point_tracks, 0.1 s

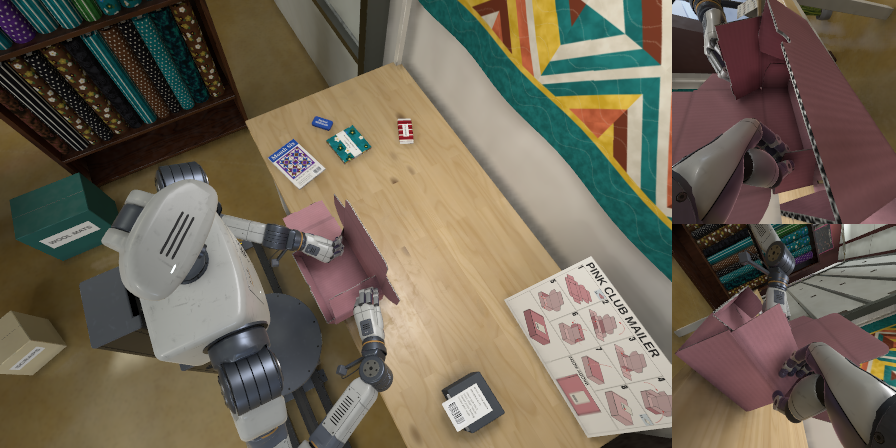R 102 242 1114, 31 -22 92, -44 -90 -7, 27, tips 16 32 122, 20 68 123, 4 80 125, -12 86 122, -27 88 109. L 1 73 1238, 56 -20 80, -72 -59 36, 0, tips 17 -42 123, 22 -55 126, 4 -52 125, -10 -39 116, -28 -49 110. Base. Camera 2021, -2 -40 -92
0: (359.3, 323.5, 1.003)
1: (372.8, 311.5, 1.116)
2: (366.0, 297.5, 1.113)
3: (0.016, 0.032, 0.122)
4: (0.020, 0.068, 0.123)
5: (0.004, 0.080, 0.125)
6: (-0.012, 0.086, 0.122)
7: (-0.027, 0.088, 0.109)
10: (312.9, 254.8, 1.142)
11: (333.0, 243.2, 1.242)
12: (337.4, 247.0, 1.235)
13: (0.017, -0.042, 0.123)
14: (0.022, -0.055, 0.126)
15: (0.004, -0.052, 0.125)
16: (-0.010, -0.039, 0.116)
17: (-0.028, -0.049, 0.110)
base: (0.000, 0.000, 0.000)

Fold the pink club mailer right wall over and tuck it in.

0: (355.5, 318.7, 1.025)
1: (373.1, 313.6, 1.137)
2: (360.9, 288.9, 1.134)
3: (0.015, 0.008, 0.124)
4: (0.022, 0.090, 0.125)
5: (0.004, 0.086, 0.125)
7: (-0.027, 0.089, 0.109)
10: (313.3, 255.3, 1.150)
11: (332.8, 244.1, 1.251)
12: (337.2, 247.9, 1.244)
13: (0.020, -0.075, 0.105)
14: (0.019, -0.032, 0.115)
15: (0.005, -0.043, 0.120)
16: (-0.011, -0.041, 0.118)
17: (-0.028, -0.050, 0.110)
